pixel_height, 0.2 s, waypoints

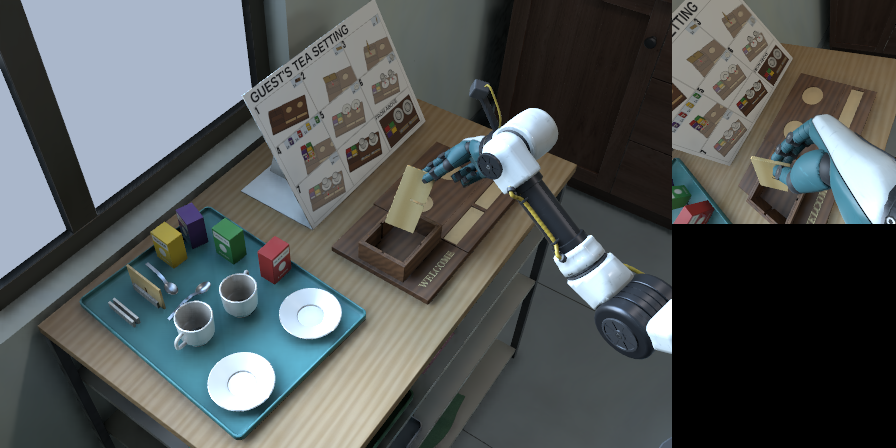R 155 885 958, -78 62 -6, 29 45 85, 0, tips 15 40 124, 24 53 125, 6 55 126, -10 43 56, -22 42 51. Base. Camera 1061, -1 72 69, 100 1 0

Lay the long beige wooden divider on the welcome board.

R425176185540482483500t502514495i498492497m499494497r500500500l501499501 B500500500
